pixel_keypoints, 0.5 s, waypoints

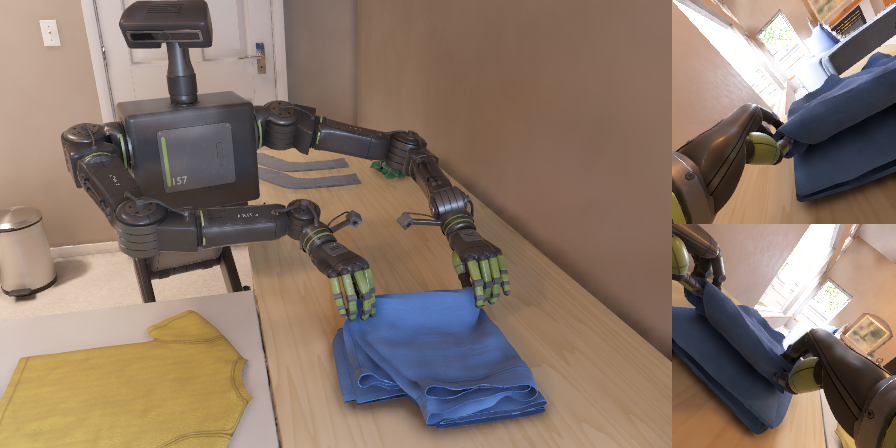R 51 154 1023, 30 95 -6, 44 -19 -88, 3, tips 16 36 125, 23 54 127, 6 53 126, -12 46 121, -28 49 109. L 256 140 1056, 12 99 -11, -17 13 98, 0, tips 25 -55 118, 20 -70 124, 3 -43 124, -12 -53 122, -28 -88 109. Base. Camera 1423, -2 -91 -41

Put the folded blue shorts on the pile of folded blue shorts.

R506530523522624523527623528t503539480i496478489m499488493r501497498l500500500 L624514521631608525635609526t495484490i500514496m502506497r500500500l501500500 B500500500
